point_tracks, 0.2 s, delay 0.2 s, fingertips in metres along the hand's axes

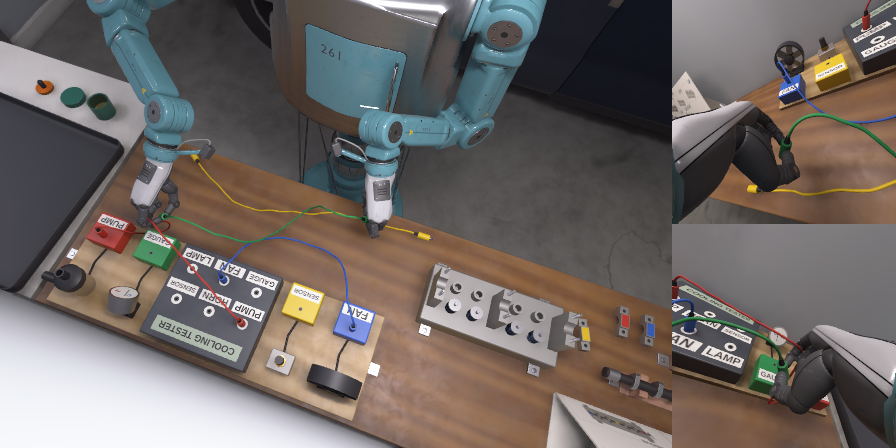R -363 -11 886, 0 63 78, -57 64 -52, 2, tips 18 35 106, 18 61 108, 6 45 63. L 72 -1 927, -11 44 89, -19 -89 41, 5, tips 17 -31 106, 18 -56 108, 7 -45 63. Base. Camera 927, 4 -40 -92
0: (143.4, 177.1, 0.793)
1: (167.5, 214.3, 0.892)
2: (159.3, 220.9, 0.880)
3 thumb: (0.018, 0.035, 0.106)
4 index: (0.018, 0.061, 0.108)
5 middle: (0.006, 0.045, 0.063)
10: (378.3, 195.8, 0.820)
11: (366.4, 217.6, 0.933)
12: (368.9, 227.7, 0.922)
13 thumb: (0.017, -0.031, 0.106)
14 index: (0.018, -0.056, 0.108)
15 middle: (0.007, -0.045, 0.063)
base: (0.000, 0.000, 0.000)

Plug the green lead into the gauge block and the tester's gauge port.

0: (116.9, 176.7, 0.798)
1: (149.9, 219.9, 0.883)
2: (141.3, 225.2, 0.873)
3 thumb: (0.019, 0.045, 0.100)
4 index: (0.020, 0.050, 0.102)
10: (348.9, 204.5, 0.796)
11: (324.9, 227.9, 0.896)
12: (326.7, 236.3, 0.888)
13 thumb: (0.018, -0.038, 0.102)
14 index: (0.021, -0.046, 0.103)
